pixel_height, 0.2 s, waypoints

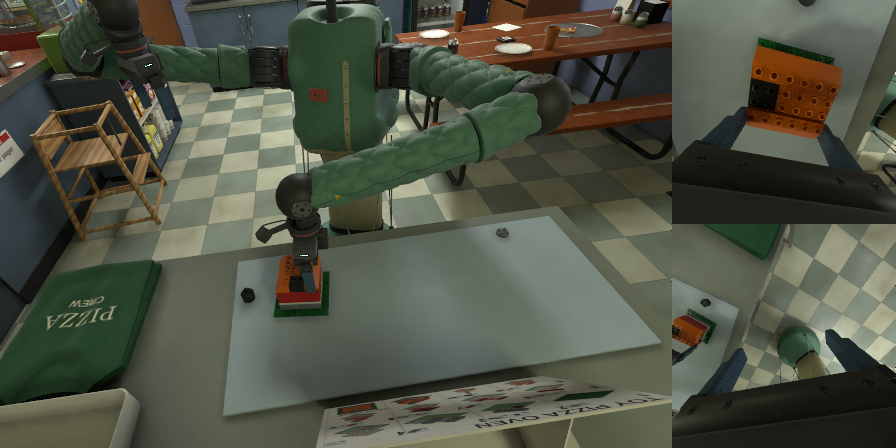R -450 330 818, 0 100 0, -73 0 68, 110. L -103 617 543, 0 100 0, 0 0 100, 95. Base. Camera 715, -5 66 75, 100 8 0

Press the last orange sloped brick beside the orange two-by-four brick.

R156107386500500500500 L311272082499500500490 B500500500
